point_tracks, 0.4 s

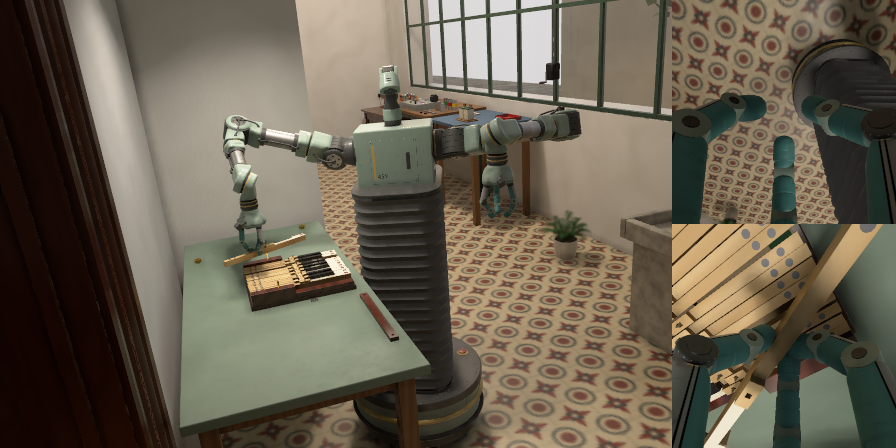R -269 91 1892, 12 95 28, -64 -14 75, 7, tips 0 -15 146, 5 8 143, -5 8 143. L 490 -36 1680, 12 94 31, -93 22 -29, 32, tips 0 24 147, 20 -12 147, -21 -12 147. Base. Camera 771, -12 -94 -31
0: (250.1, 216.1, 1.859)
1: (257.9, 250.6, 1.882)
2: (253.7, 249.2, 1.902)
3: (0.000, -0.015, 0.146)
4: (0.005, 0.008, 0.143)
5: (-0.005, 0.008, 0.143)
10: (496.6, 172.2, 1.642)
11: (490.4, 212.7, 1.672)
12: (504.9, 209.1, 1.687)
13: (0.000, 0.024, 0.147)
14: (0.020, -0.012, 0.147)
15: (-0.021, -0.012, 0.147)
base: (0.000, 0.000, 0.000)

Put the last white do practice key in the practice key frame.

0: (273.4, 217.5, 1.886)
1: (278.8, 252.3, 1.904)
2: (277.3, 249.8, 1.932)
3: (0.000, 0.008, 0.133)
4: (-0.014, -0.007, 0.127)
5: (0.014, -0.008, 0.126)
10: (496.7, 172.3, 1.642)
11: (490.5, 212.8, 1.672)
12: (505.0, 209.2, 1.687)
15: (-0.020, -0.012, 0.147)
